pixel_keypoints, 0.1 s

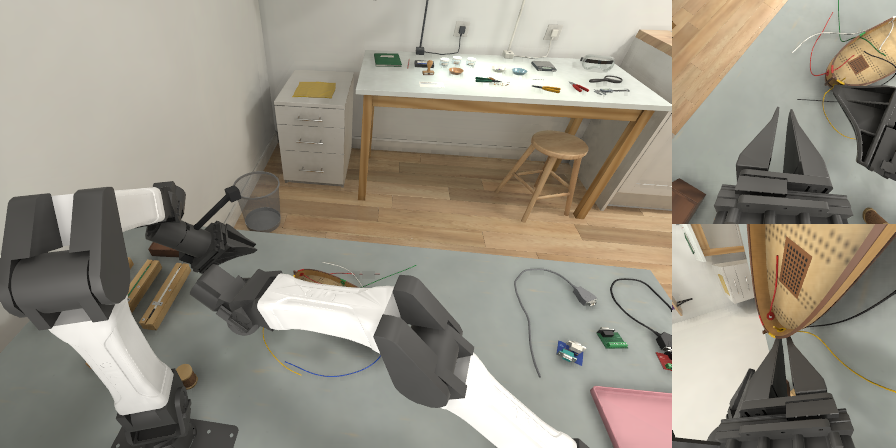R -99 128 735, 2 -10 99, 4 99 10, 8. L -186 50 752, 60 38 70, 31 69 -65, 14. Camera 651, 0 -74 -68

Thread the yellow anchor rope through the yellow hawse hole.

R442611493452574494453593494 L367501500
